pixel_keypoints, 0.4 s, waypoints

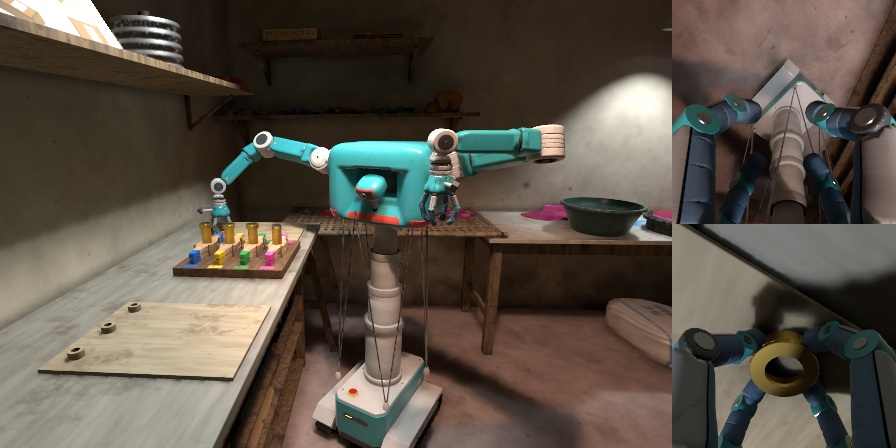R -537 34 1807, 1 97 24, 33 -23 92, 39, tips 0 -26 122, 26 0 122, 0 26 122, -26 0 122. L 288 -13 1080, 2 97 26, -59 22 -78, 45, tips 0 29 124, 30 0 123, 0 -29 123, -30 0 123. Base. Camera 499, -1 -97 -25

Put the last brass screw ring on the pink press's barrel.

R385460488384499492389496485t500516493i476500489m500477490r523500490 L603428500597495503604488497i500500500m500500500r500500500 B500500500
